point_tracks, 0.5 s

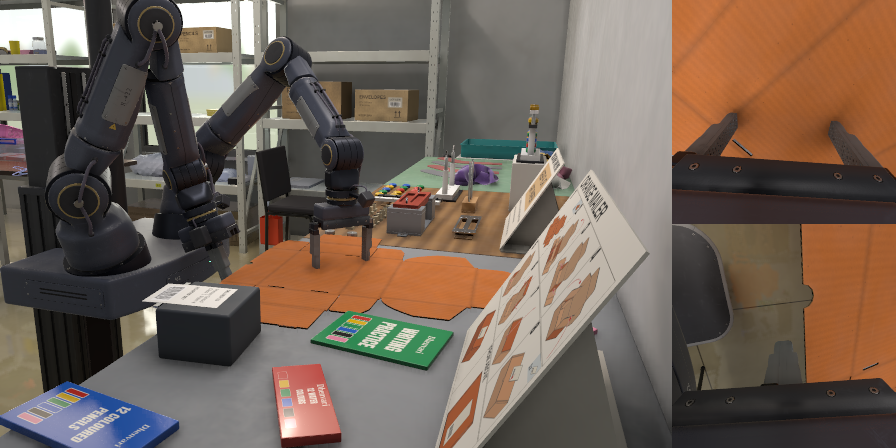R -226 106 1178, 35 93 11, 89 -30 -35, 0. L 11 73 1221, -1 97 24, -88 11 -46, 110. Base. Camera 1195, 1 -97 -24
0: (203.2, 220.4, 1.164)
1: (221.3, 275.8, 1.181)
2: (229.3, 273.3, 1.174)
10: (340.9, 202.3, 1.192)
11: (313.0, 261.6, 1.191)
12: (366.4, 253.4, 1.251)
base: (0.000, 0.000, 0.000)

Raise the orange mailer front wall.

0: (209.2, 218.8, 1.159)
1: (227.3, 274.6, 1.176)
2: (235.3, 272.0, 1.169)
10: (340.7, 204.1, 1.192)
11: (312.7, 263.4, 1.191)
12: (366.2, 255.0, 1.251)
